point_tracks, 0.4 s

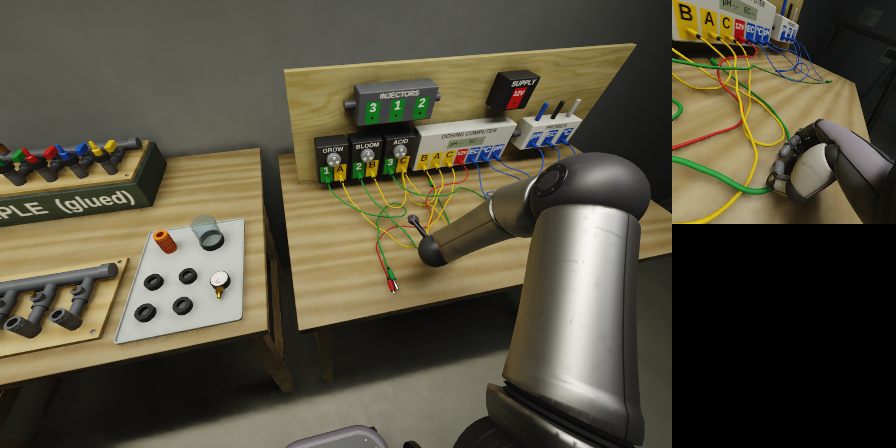R 271 66 749, -14 26 96, 96 -22 20, 1, tips 14 28 91, 15 47 92, 6 36 62, -9 34 55. Base. Head -12 48. Camera 603, 0 -67 -74
0: (457.5, 238.1, 0.634)
1: (429.4, 247.8, 0.746)
2: (436.2, 246.0, 0.751)
3: (0.014, 0.028, 0.091)
4: (0.015, 0.047, 0.092)
5: (0.006, 0.036, 0.062)
6: (-0.009, 0.034, 0.055)
base: (0.000, 0.000, 0.000)
head: (-0.209, 0.836)

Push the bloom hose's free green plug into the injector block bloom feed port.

0: (470.8, 248.0, 0.620)
1: (440.3, 256.3, 0.733)
2: (446.7, 254.5, 0.737)
3: (0.015, 0.034, 0.091)
4: (0.017, 0.039, 0.091)
5: (0.005, 0.036, 0.062)
